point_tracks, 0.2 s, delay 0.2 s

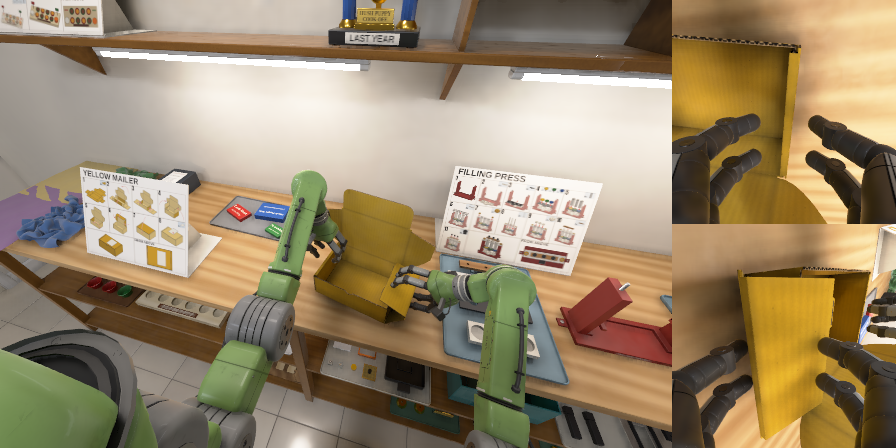R 191 183 705, -64 22 74, -58 -77 -27, 60, tips 18 -39 147, 18 38 147, -18 38 147, -18 -38 147. L -25 86 769, 16 68 72, -90 -21 39, 41, tips 18 29 147, 18 -29 146, -18 -29 147, -18 29 146. Base. Camera 683, 0 -75 -67
0: (445.3, 287.6, 0.616)
1: (411.1, 298.8, 0.715)
2: (396.5, 278.5, 0.694)
3: (0.018, -0.039, 0.147)
4: (0.018, 0.038, 0.147)
5: (-0.018, 0.038, 0.147)
6: (-0.018, -0.038, 0.147)
10: (318.9, 224.6, 0.683)
11: (318.1, 248.8, 0.781)
12: (336.0, 253.9, 0.757)
13: (0.018, 0.029, 0.147)
14: (0.018, -0.029, 0.146)
15: (-0.018, -0.029, 0.147)
16: (-0.018, 0.029, 0.146)
base: (0.000, 0.000, 0.000)

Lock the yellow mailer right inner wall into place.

0: (445.2, 287.7, 0.615)
1: (411.0, 298.9, 0.715)
2: (396.3, 278.6, 0.693)
4: (0.018, 0.037, 0.147)
10: (319.2, 230.4, 0.698)
11: (319.2, 253.6, 0.795)
12: (334.9, 258.4, 0.774)
13: (0.018, 0.024, 0.147)
14: (0.018, -0.024, 0.146)
15: (-0.018, -0.024, 0.147)
16: (-0.018, 0.024, 0.146)
